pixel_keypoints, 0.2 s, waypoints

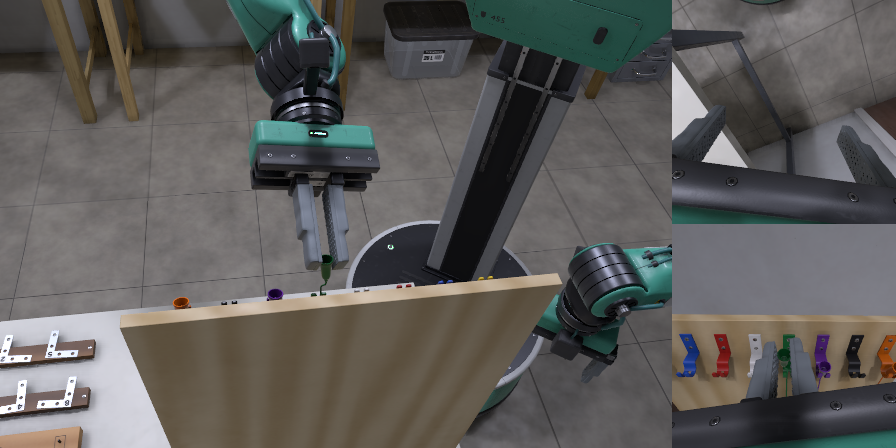R -9 26 510, 13 91 -40, -95 0 -31, 13. L 322 202 898, -7 63 77, 90 38 -23, 110. Base. Camera 923, 7 -63 -77

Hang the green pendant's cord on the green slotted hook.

R472379499504555497473556500 L738636500751724500667669500 B500500500
